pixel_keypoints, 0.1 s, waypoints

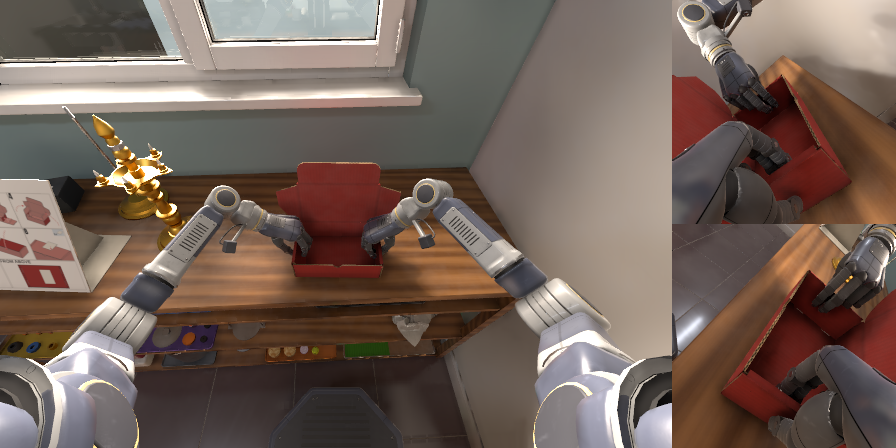R 115 82 706, 6 64 77, -100 4 5, 3, tips 14 34 123, 23 52 125, 5 52 124, -10 43 56, -22 41 52. L -106 77 699, 24 62 74, -97 14 20, 18, tips 15 -28 125, 24 -61 126, 6 -61 126, -10 -40 66, -21 -39 60. Base. Head 0 50. Camera 631, 0 -64 -77

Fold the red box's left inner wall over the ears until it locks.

R542504503541542503536542502t505537481i496481490m500484490r500500501l500500500 L445499501459539498465538502t504460481i497519492m499517491r500500497l501500496 B500500500 E499498
